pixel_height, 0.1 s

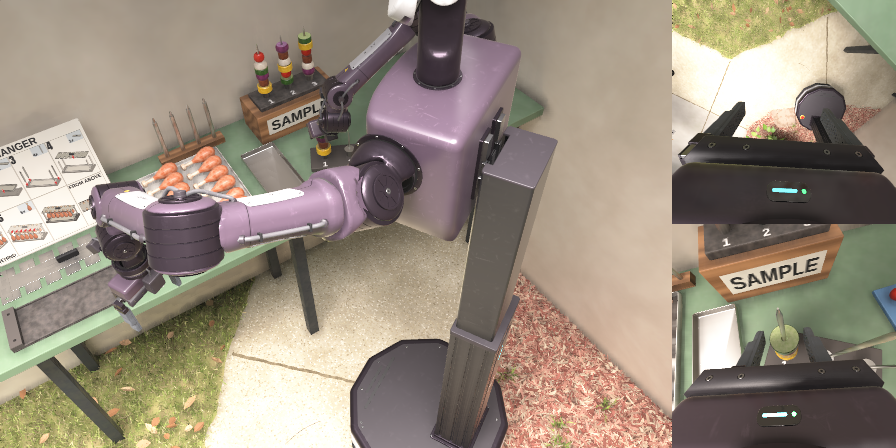R -118 1118 1338, -25 71 66, 94 0 35, 55. L -428 952 633, 0 100 0, 50 0 86, 110. Base. Camera 1245, -5 76 65, 100 7 0

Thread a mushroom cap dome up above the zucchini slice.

R322130129500500500500 L155301293 B500500500
